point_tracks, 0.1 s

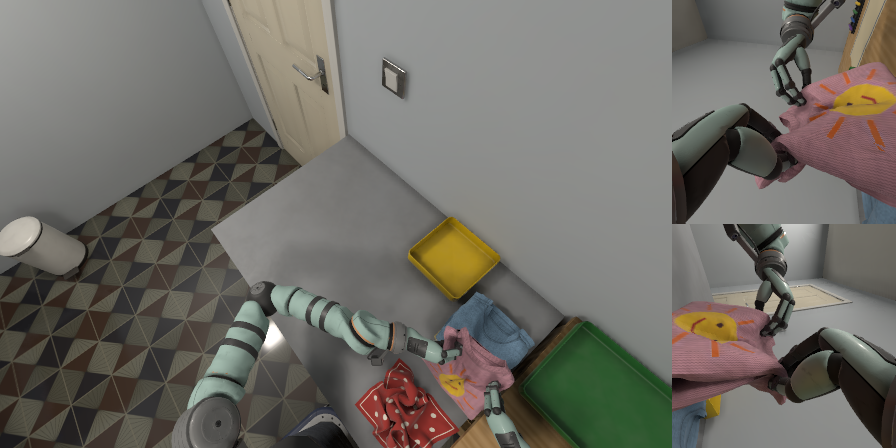R 327 342 654, 32 -45 84, -56 -80 -21, 2, tips 13 33 104, 17 47 106, 4 48 105. L 256 270 703, 83 6 55, -54 -17 82, 0, tips 12 -35 103, 14 -49 105, 4 -47 104. Base. Camera 983, -11 -47 -88
0: (501.4, 450.8, 0.554)
1: (497.0, 393.4, 0.656)
2: (492.1, 386.0, 0.652)
3: (0.013, 0.033, 0.104)
4: (0.017, 0.047, 0.106)
5: (0.004, 0.048, 0.105)
10: (413.1, 354.9, 0.636)
11: (447.1, 343.3, 0.711)
12: (454.8, 347.8, 0.695)
13: (0.012, -0.035, 0.103)
14: (0.014, -0.049, 0.105)
15: (0.004, -0.047, 0.104)
base: (0.000, 0.000, 0.000)

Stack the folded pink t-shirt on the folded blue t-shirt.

0: (501.9, 449.9, 0.555)
1: (497.2, 392.4, 0.658)
2: (492.7, 385.7, 0.653)
3: (0.016, 0.058, 0.091)
4: (0.016, 0.028, 0.096)
5: (0.004, 0.039, 0.101)
10: (414.2, 354.2, 0.637)
11: (448.0, 342.7, 0.712)
12: (455.7, 347.1, 0.696)
13: (0.016, -0.057, 0.091)
14: (0.016, -0.031, 0.098)
15: (0.004, -0.039, 0.101)
